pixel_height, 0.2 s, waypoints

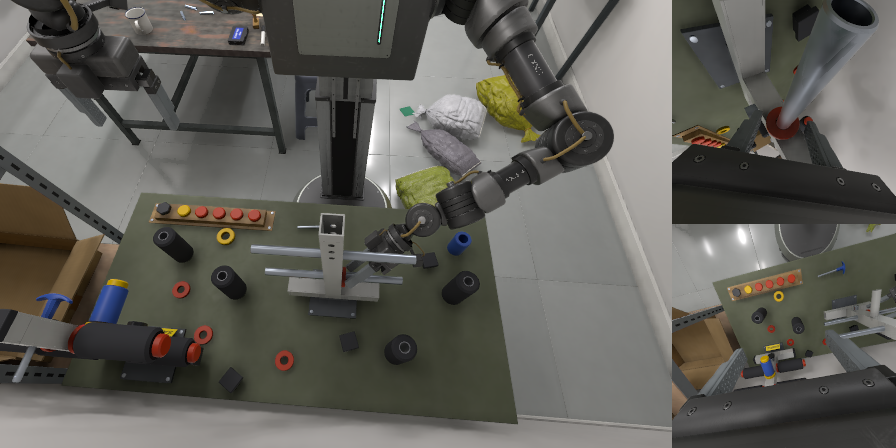R -316 368 373, 0 100 0, 100 0 -7, 110. L 36 717 234, -73 54 -41, -6 -64 -76, 60. Base. Camera 884, 0 89 45, 100 0 0

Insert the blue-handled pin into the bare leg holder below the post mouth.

R134117517 L360265182499502498482 B500500500
